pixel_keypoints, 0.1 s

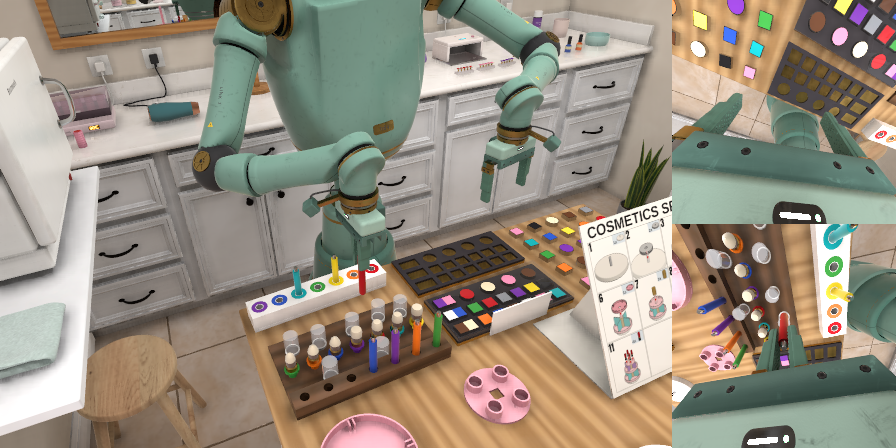R 47 69 878, 6 84 54, -40 -48 78, 12. L 383 -82 1063, 5 83 56, -83 35 -44, 110. Base. Camera 713, -6 -83 -55

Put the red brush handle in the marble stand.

R527453548530536551525528540 L674372500 B500500500
